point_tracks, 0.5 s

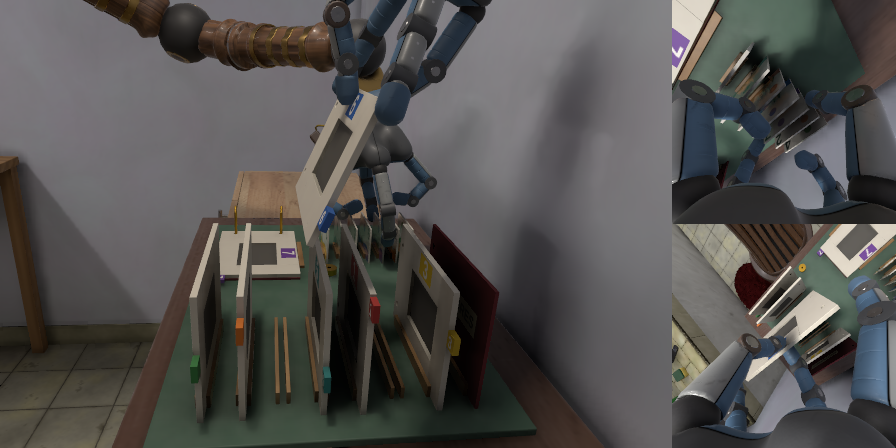R 23 -122 449, -46 85 25, 88 40 26, 0, tips 0 -9 178, 116 0 176, 0 10 178, -122 0 175. L 73 -1 819, 14 92 36, -13 -35 93, 92, tips 0 54 179, 34 0 132, 0 -58 179, -34 0 132. Base. Camera 1217, 5 -94 -34
0: (424.8, -35.6, 0.419)
1: (350.2, 86.7, 0.446)
2: (368.8, 96.8, 0.451)
3: (0.000, -0.009, 0.178)
4: (0.116, 0.000, 0.176)
5: (0.000, 0.010, 0.178)
6: (-0.122, 0.000, 0.175)
10: (370.2, 153.5, 0.776)
11: (371.7, 211.7, 0.872)
12: (385.8, 234.6, 0.767)
13: (0.000, 0.054, 0.179)
14: (0.034, 0.000, 0.132)
15: (0.000, -0.058, 0.179)
16: (-0.034, 0.000, 0.132)
base: (0.000, 0.000, 0.000)

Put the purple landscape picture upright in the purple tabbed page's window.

0: (424.8, -36.0, 0.419)
1: (350.0, 86.3, 0.446)
2: (368.7, 96.4, 0.451)
3: (0.000, 0.011, 0.164)
4: (0.116, 0.000, 0.177)
5: (0.000, -0.019, 0.156)
6: (-0.129, 0.000, 0.170)
10: (370.1, 153.3, 0.776)
11: (372.1, 212.3, 0.867)
12: (385.2, 233.4, 0.771)
13: (0.000, 0.053, 0.179)
14: (0.034, 0.000, 0.133)
15: (0.000, -0.050, 0.179)
